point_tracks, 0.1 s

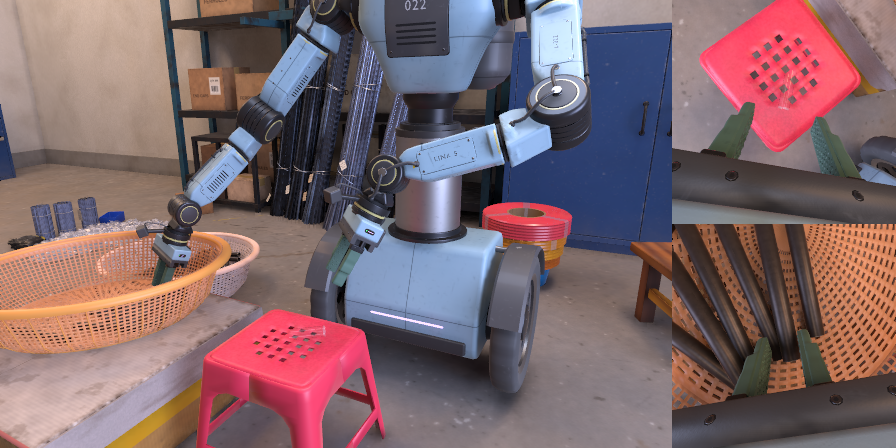R -456 157 1289, -35 92 16, -66 -36 66, 29. L 0 90 943, -46 87 18, -18 -29 94, 60. Camera 759, -3 -96 -29
0: (173.1, 241.2, 1.271)
1: (163.0, 287.8, 1.273)
2: (155.1, 279.4, 1.305)
10: (365.0, 215.5, 0.921)
11: (331.4, 262.9, 0.981)
12: (338.9, 279.0, 0.905)

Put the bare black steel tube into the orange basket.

0: (173.3, 241.2, 1.271)
1: (163.7, 288.4, 1.271)
2: (154.6, 278.9, 1.308)
10: (365.0, 215.6, 0.921)
11: (331.5, 263.0, 0.980)
12: (338.9, 279.0, 0.905)
